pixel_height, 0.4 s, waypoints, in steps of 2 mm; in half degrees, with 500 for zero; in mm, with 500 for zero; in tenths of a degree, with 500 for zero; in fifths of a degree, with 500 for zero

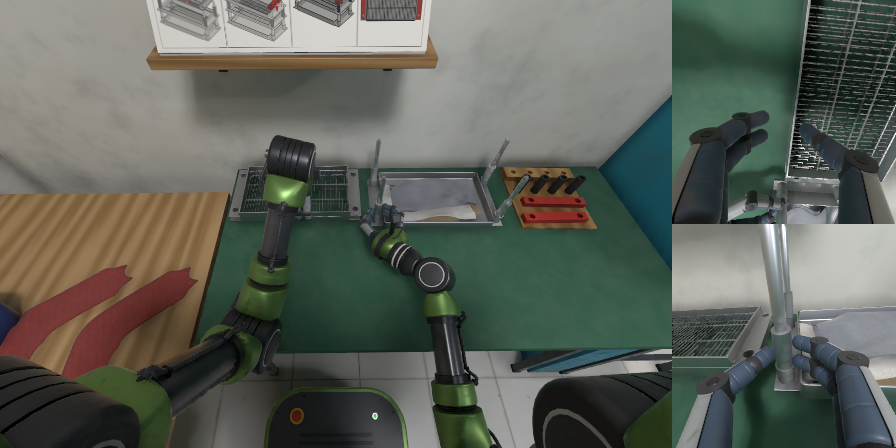R 112 622 472, -10 24 97, 99 0 10, 19, tips 0 -19 145, 12 17 146, -12 17 146. L -79 593 469, 0 100 0, 0 0 100, 33, tips 0 26 146, 12 -24 146, -12 -25 147. Base. Head 0 55. Camera 1474, 0 82 57, 100 0 0

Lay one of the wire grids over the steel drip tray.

R378211427501500500514t500493500i500507500m500508500 L304205441501500500501t500501500i500500500m500500500 B500500500
